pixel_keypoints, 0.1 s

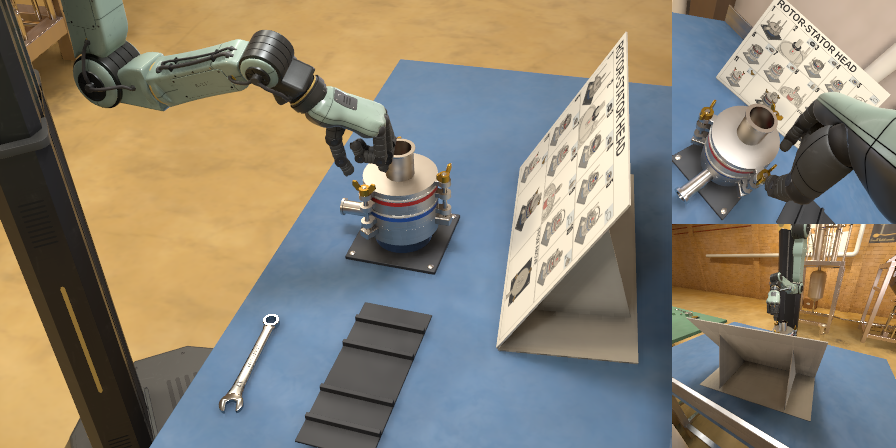R 52 -100 1578, 16 76 63, 99 -8 -15, 24, tips 19 24 149, 20 83 150, 8 52 90, -13 49 79. Base. Camera 1110, -9 -78 -62

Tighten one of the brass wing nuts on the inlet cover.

R517326502517415501537411504t500510500i500496500m500500500r500500500 B500500500
